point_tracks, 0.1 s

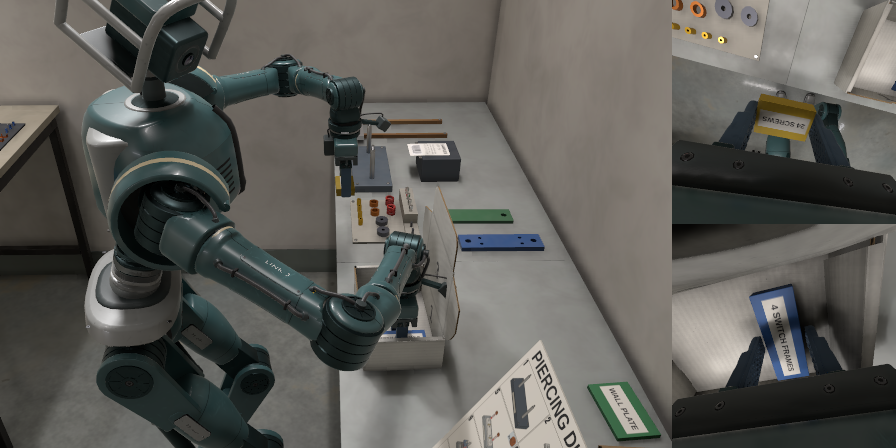R 123 221 1240, 0 84 55, 5 55 -84, 49. L 20 -88 1386, 1 84 55, 4 54 -84, 59. Base. Camera 889, 0 -84 -55
0: (400.9, 287.6, 1.175)
1: (395.2, 323.4, 1.269)
2: (399.7, 347.8, 1.212)
10: (344.0, 132.7, 1.321)
11: (345.3, 191.8, 1.353)
12: (343.2, 174.2, 1.419)
base: (0.000, 0.000, 0.000)

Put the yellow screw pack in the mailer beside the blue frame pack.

0: (401.7, 273.6, 1.156)
1: (396.0, 310.8, 1.251)
2: (400.6, 335.0, 1.194)
10: (343.8, 132.7, 1.320)
11: (345.1, 191.5, 1.354)
12: (343.2, 174.3, 1.418)
